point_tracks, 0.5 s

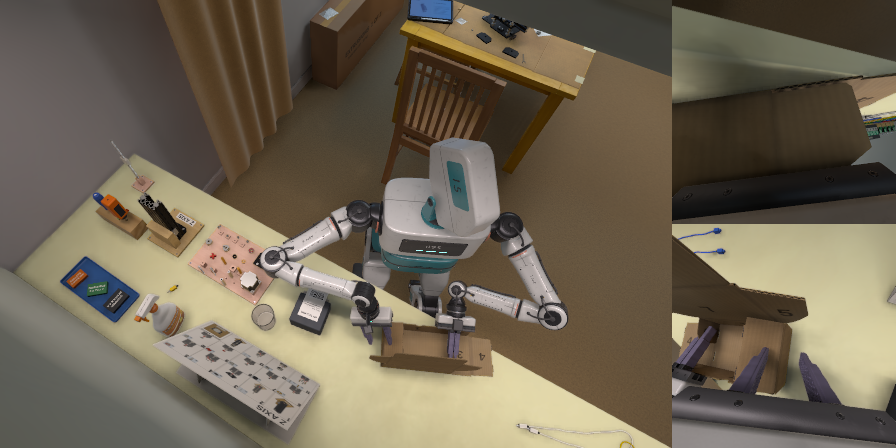R 151 399 1386, 26 72 64, -95 6 32, 57. L 406 488 1418, -10 99 -4, 99 10 -3, 2. Base. Camera 2233, 1 -46 -89
0: (371.9, 319.3, 1.309)
1: (390.1, 339.6, 1.374)
2: (368.2, 338.9, 1.398)
10: (453.5, 327.7, 1.423)
11: (453.7, 362.4, 1.418)
12: (447.4, 361.7, 1.419)
base: (0.000, 0.000, 0.000)

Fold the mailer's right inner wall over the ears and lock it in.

0: (391.3, 317.2, 1.347)
1: (399.0, 343.1, 1.407)
2: (377.8, 341.3, 1.413)
10: (452.8, 328.4, 1.429)
11: (452.9, 363.1, 1.422)
12: (447.2, 362.5, 1.422)
